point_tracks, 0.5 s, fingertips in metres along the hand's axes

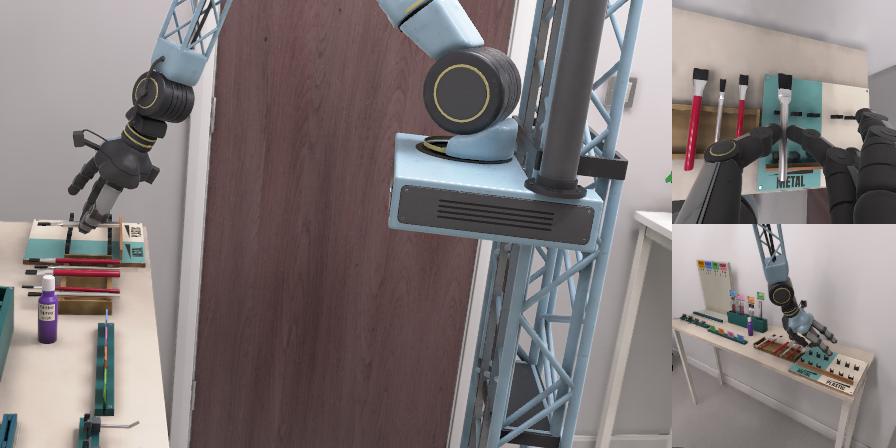R -459 -10 1743, -56 77 30, -20 -48 86, 3, tips 0 -14 175, 30 101 174, 0 12 176, -30 101 174. Camera 1310, 11 -95 -28
0: (118.8, 166.7, 1.707)
1: (86.8, 220.8, 1.733)
2: (87.1, 214.9, 1.753)
3 thumb: (0.000, -0.014, 0.175)
4 index: (0.030, 0.101, 0.174)
5 middle: (0.000, 0.012, 0.176)
6 ring: (-0.030, 0.101, 0.174)

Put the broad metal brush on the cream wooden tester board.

0: (117.7, 168.3, 1.775)
1: (86.8, 219.9, 1.803)
2: (87.1, 215.0, 1.820)
3 thumb: (0.000, 0.011, 0.161)
4 index: (0.030, 0.095, 0.176)
5 middle: (0.000, -0.026, 0.153)
6 ring: (-0.030, 0.095, 0.176)
